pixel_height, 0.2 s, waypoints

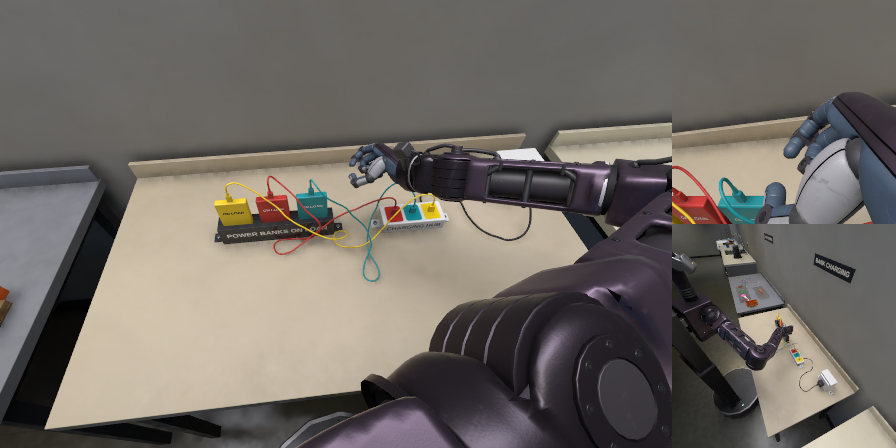R 24 424 444, -84 54 2, 5 3 100, 13, tips 14 21 90, 14 57 91, 5 37 62, -9 34 56, -18 33 50. Base. Head -38 53. Camera 628, 0 80 60, 100 0 0

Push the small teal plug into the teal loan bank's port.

R352164232501500491501t500499500i499500500m500500500r500500500l500500499 B500500500 E500500
